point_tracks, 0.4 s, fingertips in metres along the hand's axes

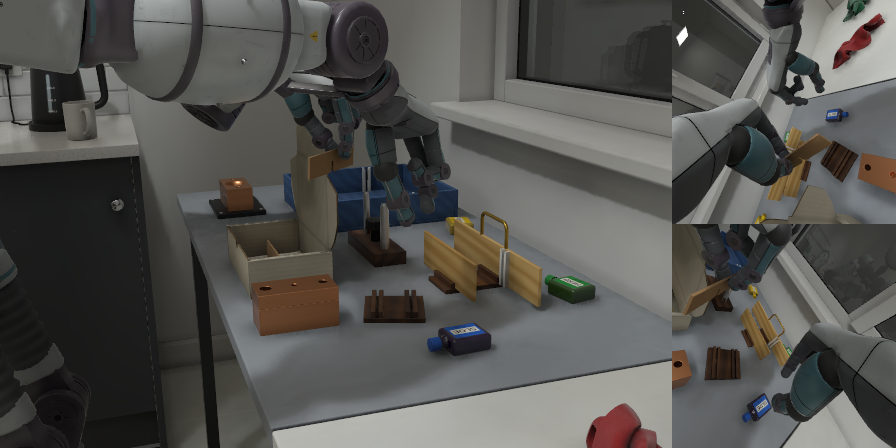R 103 -24 973, 21 95 22, 61 -30 73, 16, tips 21 33 153, 23 84 155, 9 54 93. L 3 -112 1103, 28 82 50, -89 3 46, 0, tips 22 -50 152, 25 -67 154, 9 -55 79. Base. Camera 440, -3 -96 -27
0: (398.0, 111.8, 0.946)
1: (408.0, 208.1, 0.960)
2: (423.0, 200.0, 0.986)
3 thumb: (0.021, 0.033, 0.153)
4 index: (0.023, 0.084, 0.155)
5 middle: (0.009, 0.054, 0.093)
10: (312.5, 69.9, 1.044)
11: (331.0, 146.5, 1.108)
12: (343.2, 145.4, 1.098)
13 thumb: (0.022, -0.050, 0.152)
14 index: (0.025, -0.067, 0.154)
15 middle: (0.009, -0.055, 0.079)
base: (0.000, 0.000, 0.000)

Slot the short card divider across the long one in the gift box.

0: (457.8, 109.9, 1.015)
1: (460.6, 200.6, 1.020)
2: (478.4, 195.6, 1.042)
3 thumb: (0.022, 0.033, 0.153)
4 index: (0.023, 0.083, 0.155)
10: (254.3, 79.9, 1.095)
11: (278.2, 153.4, 1.154)
12: (287.7, 153.2, 1.141)
13 thumb: (0.023, -0.062, 0.148)
14 index: (0.027, -0.055, 0.150)
